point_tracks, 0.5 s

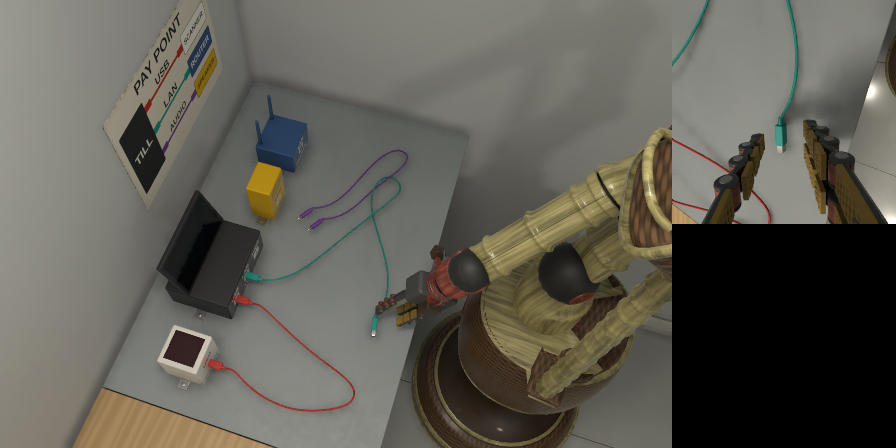R 124 191 1413, -44 38 81, 89 29 35, 42. Camera 1408, -1 -47 -88
0: (422.2, 294.3, 1.316)
1: (379.4, 307.0, 1.402)
2: (403.8, 313.9, 1.424)

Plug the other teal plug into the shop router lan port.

0: (413.5, 299.7, 1.337)
1: (376.6, 312.7, 1.428)
2: (390.9, 316.9, 1.441)
